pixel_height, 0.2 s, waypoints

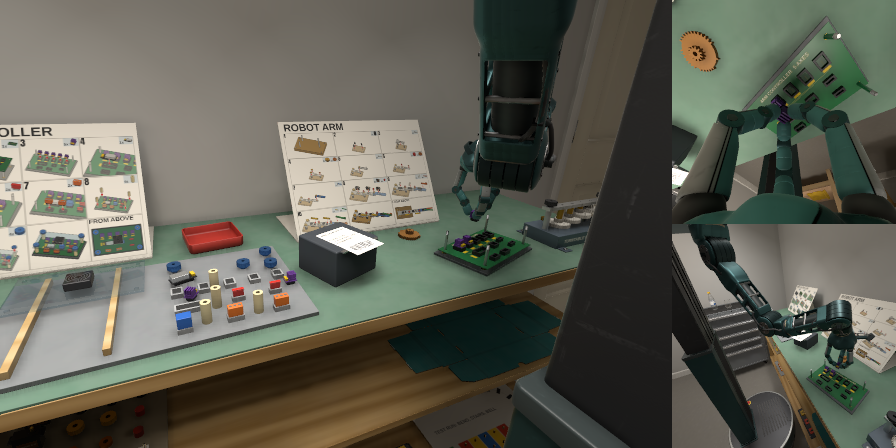R 324 267 794, -1 100 -1, 81 0 -58, 12, tips 0 -13 152, 12 7 152, -13 8 152. Base. Camera 365, 1 36 93, 100 -3 0

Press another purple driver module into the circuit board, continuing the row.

R478208099501508499488t500506497i489495495m512493494 B500500500
